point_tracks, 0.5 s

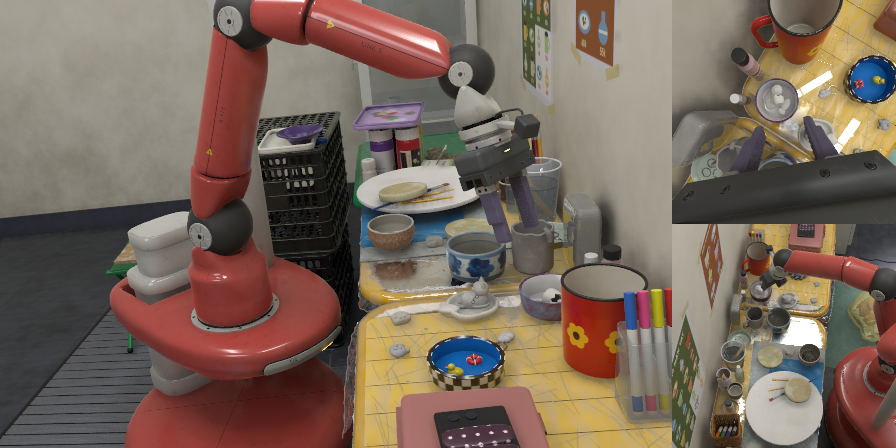R 252 3 960, 34 93 11, -73 34 -59, 54. Camera 1010, -12 -92 -37
0: (488.7, 143.8, 0.947)
1: (530.4, 216.6, 0.982)
2: (499.8, 234.4, 0.938)

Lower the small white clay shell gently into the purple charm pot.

done
